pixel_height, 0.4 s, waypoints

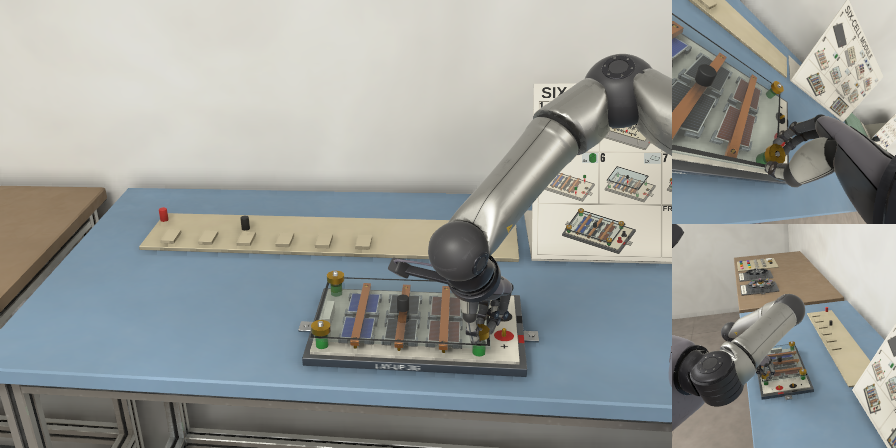R 166 635 924, -2 100 3, 60 -1 80, 19, tips 12 24 104, 21 55 105, 4 54 104, -8 36 47. Base. Camera 694, -2 45 89, 100 5 0

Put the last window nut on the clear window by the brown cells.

R477329058500627499485t505520493i497489496m500494498r500499501 B500500500
